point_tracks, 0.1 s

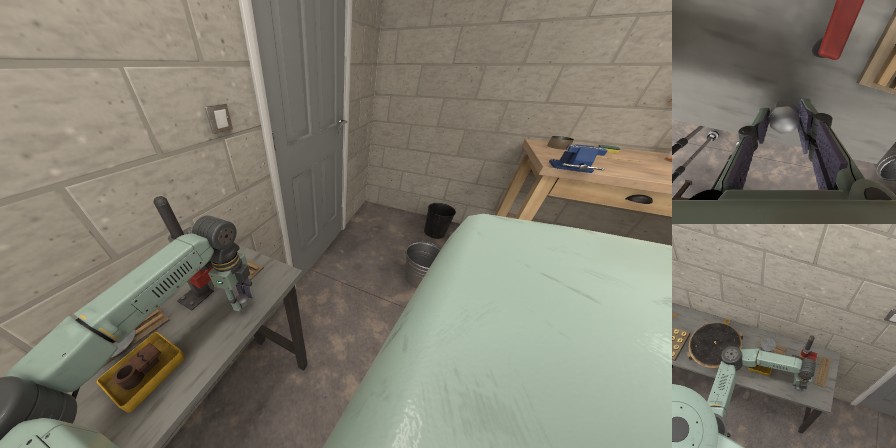R -280 220 661, 0 82 57, 21 -56 80, 36. Base. Camera 608, 0 -82 -58
0: (228.9, 269.1, 0.592)
1: (234.6, 305.7, 0.639)
2: (245.1, 290.0, 0.684)
base: (0.000, 0.000, 0.000)

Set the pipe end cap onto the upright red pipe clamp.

0: (222.5, 254.3, 0.563)
1: (232.9, 288.5, 0.624)
2: (236.6, 282.9, 0.640)
